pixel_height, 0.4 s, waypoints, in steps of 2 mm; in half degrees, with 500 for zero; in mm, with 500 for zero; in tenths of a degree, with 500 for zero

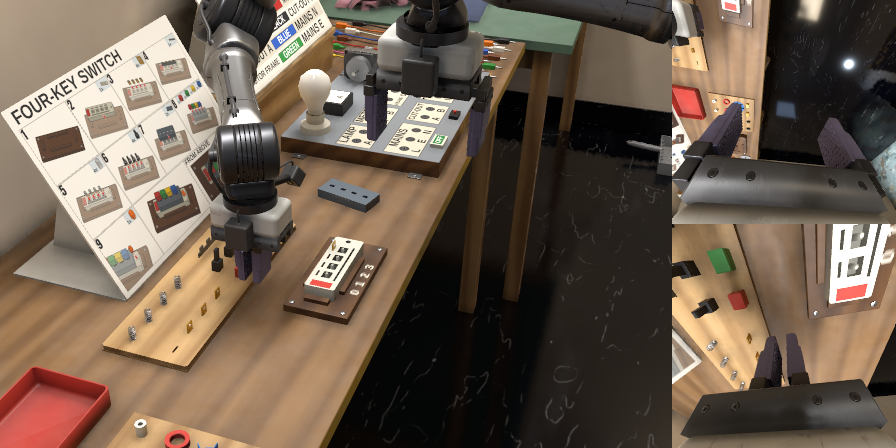R -109 659 949, 0 100 1, 94 0 -34, 10. L 93 387 803, 0 100 0, 94 0 -34, 94. Base. Camera 1528, 0 53 85, 100 0 0

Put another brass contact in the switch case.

R184303430500500500500 L425130571 B500500500
